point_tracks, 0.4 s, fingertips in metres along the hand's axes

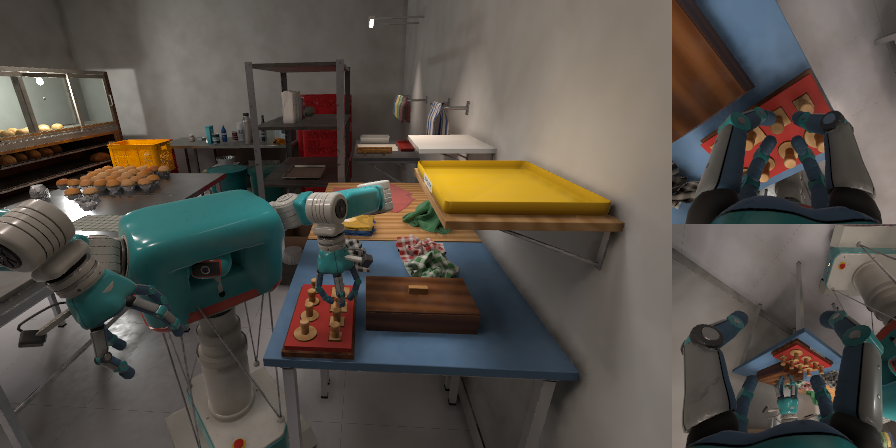R -293 176 531, 38 76 53, 5 -59 80, 100, tips 0 -57 123, 56 0 123, 0 56 123, -56 0 123. L 10 168 786, 14 94 30, 12 29 -95, 29, tips 0 21 123, 21 0 123, 0 -21 123, -21 0 123. Base. Camera 567, -2 -93 -38
0: (87.0, 285.0, 0.468)
1: (125.2, 372.3, 0.483)
2: (163.9, 305.8, 0.579)
3 thumb: (0.000, -0.057, 0.123)
4 index: (0.056, 0.000, 0.123)
5 middle: (0.000, 0.056, 0.123)
6 ring: (-0.056, 0.000, 0.123)
10: (332.0, 248.1, 0.750)
11: (340.9, 301.6, 0.763)
12: (338.0, 291.1, 0.810)
13 thumb: (0.000, 0.021, 0.123)
14 index: (0.021, 0.000, 0.123)
15 middle: (0.000, -0.021, 0.123)
16 ring: (-0.021, 0.000, 0.123)
base: (0.000, 0.000, 0.000)

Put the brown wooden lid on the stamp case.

0: (87.2, 284.9, 0.468)
1: (125.3, 372.3, 0.483)
2: (164.1, 305.7, 0.580)
4 index: (0.057, 0.000, 0.123)
5 middle: (0.000, 0.057, 0.123)
6 ring: (-0.057, 0.000, 0.123)
10: (332.6, 233.2, 0.771)
11: (347.9, 284.0, 0.784)
12: (340.2, 276.4, 0.829)
15 middle: (0.000, -0.022, 0.123)
